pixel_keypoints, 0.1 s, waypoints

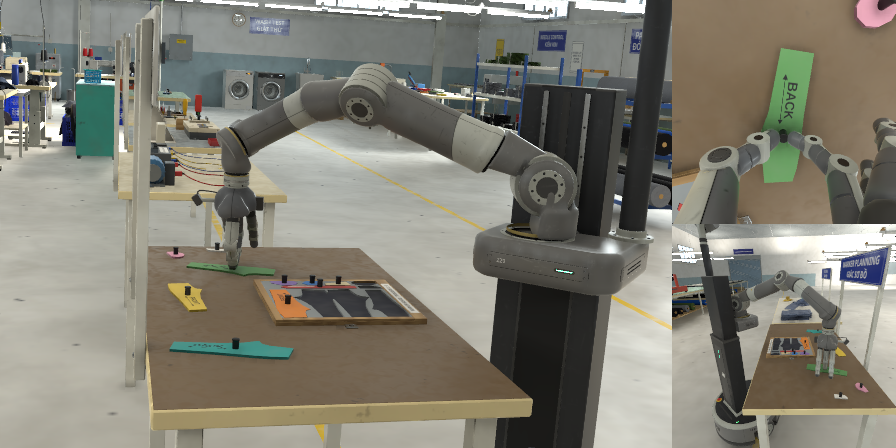R -242 80 2154, -6 97 25, 6 -25 97, 9, tips 0 -18 176, 30 116 164, 0 15 178, -30 116 164. Base. Camera 524, 6 -98 -19

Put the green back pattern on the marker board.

R399470499397545501399542497t500505499i500492505m500492497r500492505 B500500500
